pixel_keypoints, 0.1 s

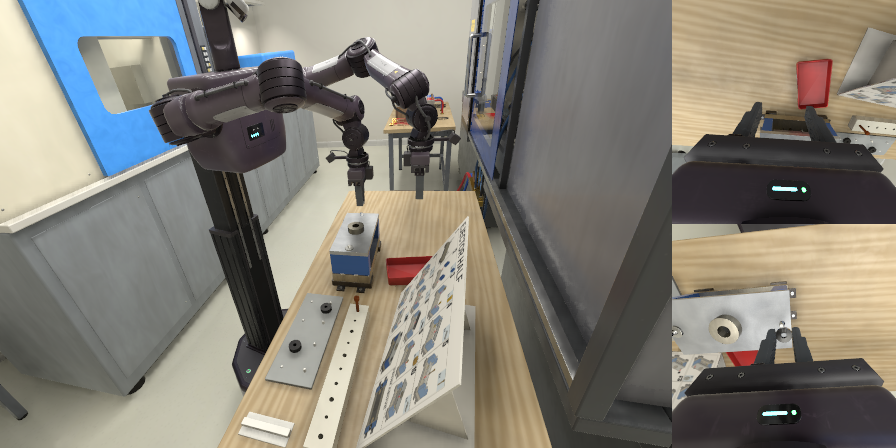R 81 -78 1029, 11 87 48, 24 -50 83, 22. L 244 -99 917, 11 87 48, -24 50 -84, 62. Base. Camera 624, -10 -87 -49

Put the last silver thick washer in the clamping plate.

R521411500523465509524461491 L583388500 B500500500
